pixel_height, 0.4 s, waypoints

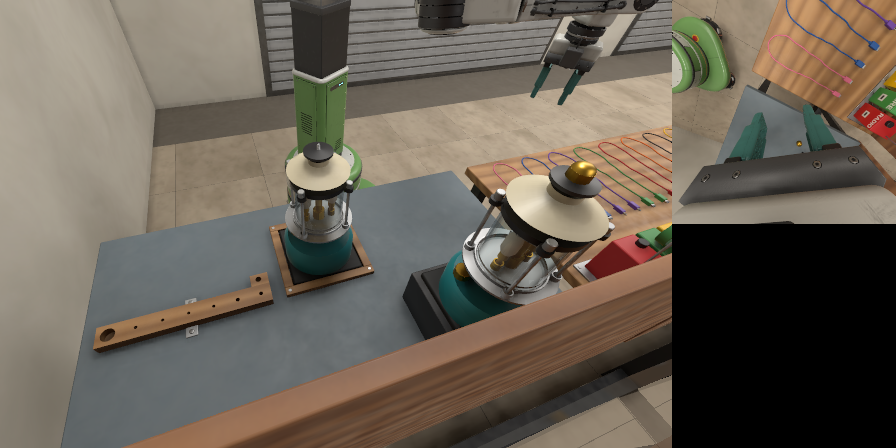R 539 338 748, 0 100 0, 85 0 -53, 52. Base. Camera 637, 3 75 67, 100 -4 0

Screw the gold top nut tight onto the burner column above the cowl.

R526145220500500500493 B500500500
